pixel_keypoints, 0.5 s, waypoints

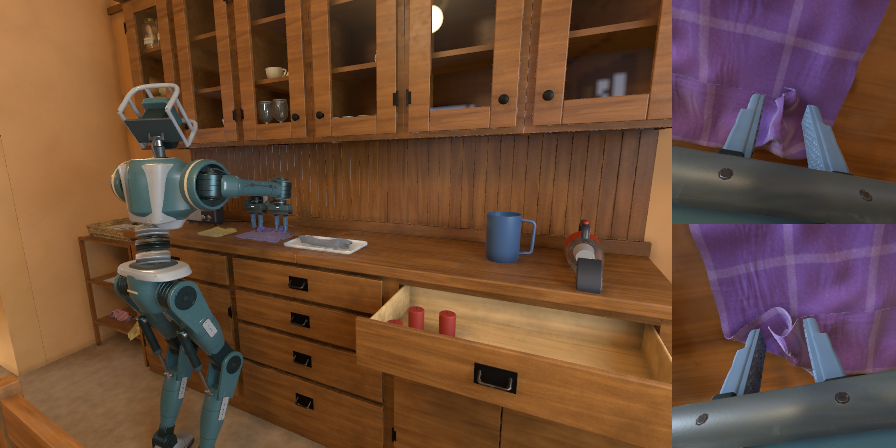R -273 21 1839, 3 98 20, -90 -6 42, 36. L -412 9 1921, 3 98 20, -85 -8 51, 36. Base. Camera 599, -3 -98 -20

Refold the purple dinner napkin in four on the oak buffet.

R444465498451501497439500500 L419463499416496501426499496 B500500500
